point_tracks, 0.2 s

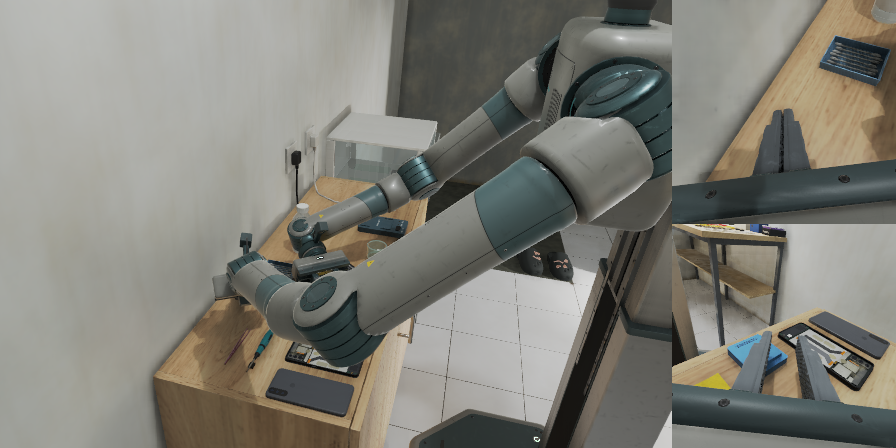R 19 199 1067, 40 67 -63, -90 17 -39, 32. L -232 169 1168, -25 29 93, 95 -12 29, 1. Base. Camera 726, 3 -88 -47
0: (323.0, 273.4, 1.143)
1: (354.3, 310.3, 1.078)
2: (333.1, 316.1, 1.057)
10: (242.6, 284.5, 1.057)
11: (243.4, 292.1, 1.172)
12: (234.5, 293.6, 1.165)
base: (0.000, 0.000, 0.000)

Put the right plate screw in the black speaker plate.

0: (323.0, 273.3, 1.143)
1: (354.4, 310.3, 1.077)
2: (333.1, 316.0, 1.057)
10: (242.6, 280.0, 1.048)
11: (243.5, 288.1, 1.162)
12: (234.8, 289.5, 1.156)
